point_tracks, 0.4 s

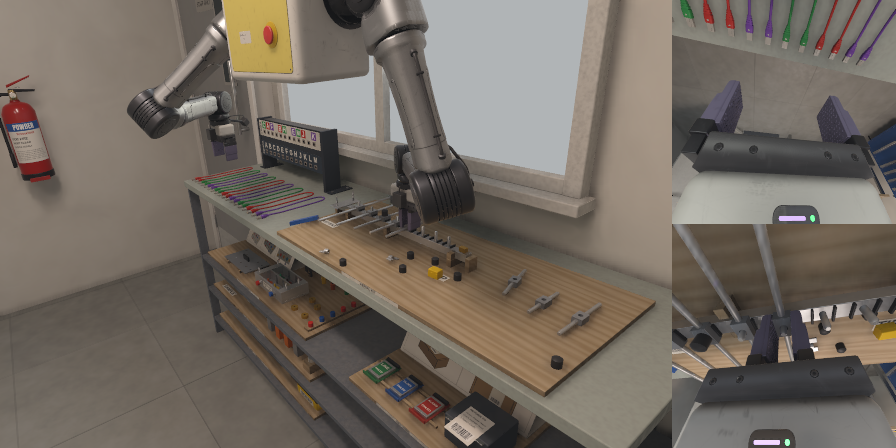R 195 -3 1186, 6 92 38, 59 28 -76, 19. L -381 -240 1548, 6 92 38, 60 27 -75, 94. Base. Camera 1337, -6 -92 -38
0: (409.1, 178.2, 1.141)
1: (403.9, 219.9, 1.201)
2: (414.4, 223.9, 1.172)
10: (218.6, 117.9, 1.502)
11: (231.4, 155.8, 1.506)
12: (217.5, 150.7, 1.591)
base: (0.000, 0.000, 0.000)

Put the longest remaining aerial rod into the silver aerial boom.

0: (409.1, 179.0, 1.141)
1: (402.0, 219.9, 1.208)
2: (416.5, 225.5, 1.167)
